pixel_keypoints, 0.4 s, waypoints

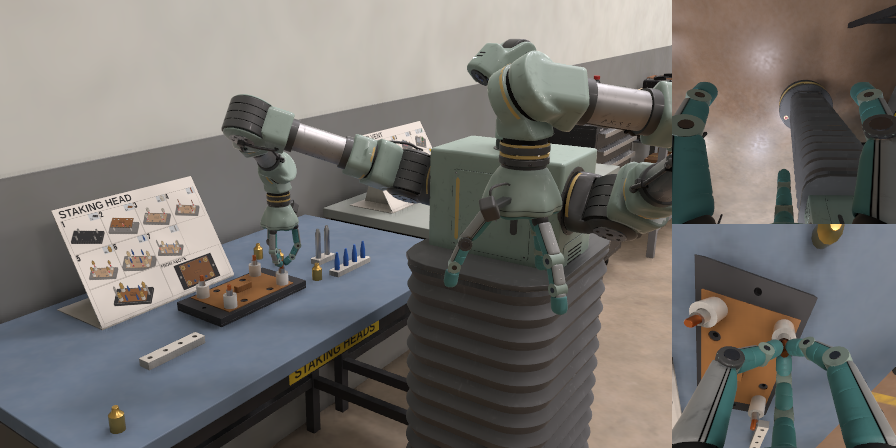R -140 93 1757, 2 95 30, 63 22 -74, 4, tips 0 -10 146, 10 5 146, -9 5 146. L 231 71 877, 2 95 30, -99 -2 14, 142, tips 0 82 147, 71 -41 147, -71 -41 147. Base. Camera 698, -2 -95 -30

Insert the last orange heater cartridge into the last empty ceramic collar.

R443490501441554503448559499t500498500i502501500m498501500 L684445500614578500744584500 B500500500
